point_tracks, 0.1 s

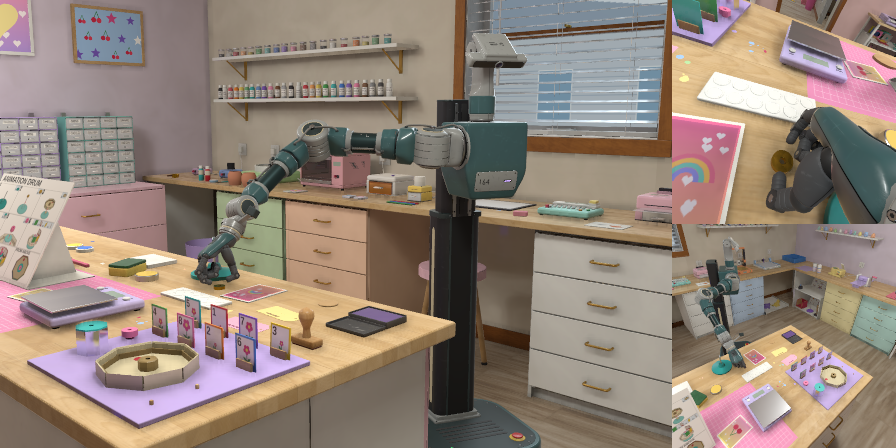R -300 158 1792, 17 98 -10, -83 9 -55, 24, tips 16 20 107, 17 74 108, 6 43 74, -10 40 66, -22 39 60. Base. Camera 459, 0 -99 -16
0: (211.4, 238.5, 1.804)
1: (226.4, 283.1, 1.804)
2: (210.5, 285.4, 1.780)
3: (0.016, 0.020, 0.107)
4: (0.017, 0.074, 0.108)
5: (0.006, 0.043, 0.074)
6: (-0.010, 0.040, 0.066)
7: (-0.022, 0.039, 0.060)
base: (0.000, 0.000, 0.000)

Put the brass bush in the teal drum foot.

0: (211.3, 240.7, 1.805)
1: (226.2, 285.3, 1.804)
2: (210.3, 287.7, 1.780)
6: (-0.010, 0.040, 0.065)
